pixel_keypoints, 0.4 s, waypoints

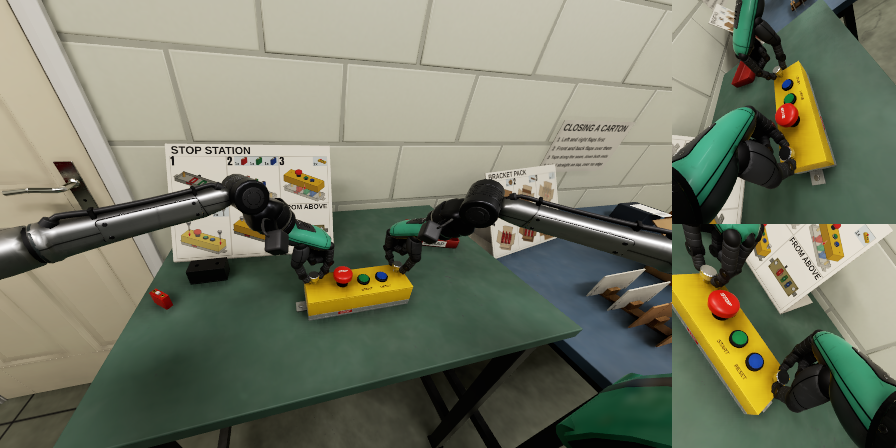R 139 92 505, -4 85 53, -61 -44 66, 6, tips 15 32 124, 15 63 125, 6 44 67, -10 40 59, -21 40 54. L -46 107 463, -6 85 53, -88 20 -42, 6, tips 15 -32 124, 15 -63 125, 7 -44 68, -10 -40 60, -21 -40 54. Base. Camera 1297, 5 -85 -53

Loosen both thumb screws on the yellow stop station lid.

R572490496564559514556558484t503520492i504478491m500501496r500501498l500500498 L477504499475582492479573504t503479492i504522491m500500496r500499497l500498497 B500500500
